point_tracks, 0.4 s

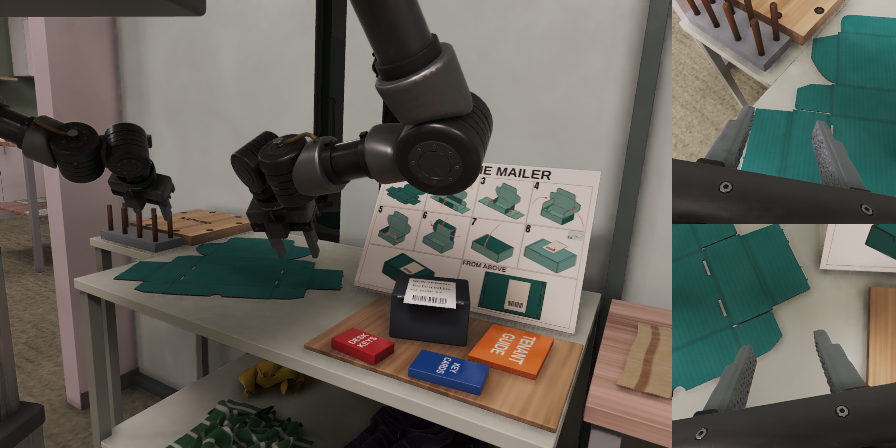R -71 49 903, 22 71 67, 96 -2 -29, 56. L -394 -28 1045, -11 50 86, 97 24 -1, 55. Base. Camera 350, 3 -98 -22
0: (277.6, 201.7, 0.822)
1: (277.9, 249.5, 0.914)
2: (316.1, 249.3, 0.892)
10: (138.1, 177.7, 0.942)
11: (168.3, 214.0, 1.045)
12: (134.5, 205.7, 1.046)
base: (0.000, 0.000, 0.000)

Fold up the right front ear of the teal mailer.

0: (290.3, 212.3, 0.819)
1: (280.8, 259.1, 0.908)
2: (320.3, 261.9, 0.894)
10: (166.4, 192.3, 0.977)
11: (202.0, 228.3, 1.068)
12: (169.7, 226.3, 1.078)
